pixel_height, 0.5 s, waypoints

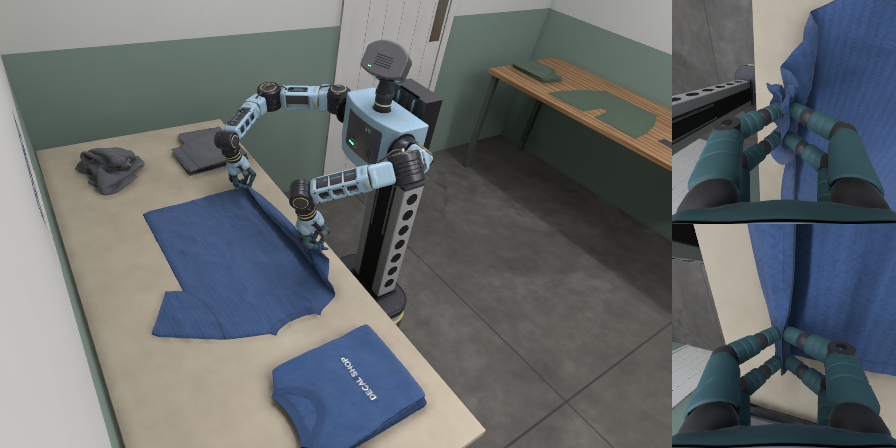R -231 1096 1513, 26 95 18, -79 32 -53, 0, tips 19 -10 128, 19 7 127, -19 8 128, -19 -9 129. L 52 1009 1116, 27 95 17, -76 32 -57, 0, tips 19 10 128, 19 -6 127, -19 -9 129, -19 8 128. Base. Camera 1148, 7 64 77, 99 -12 0

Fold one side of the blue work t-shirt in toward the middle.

R243182054501500499500t500524485i500464471m500463470r500537471 L311241141504506499500t500475485i500535472m500537470r500463471 B500500500
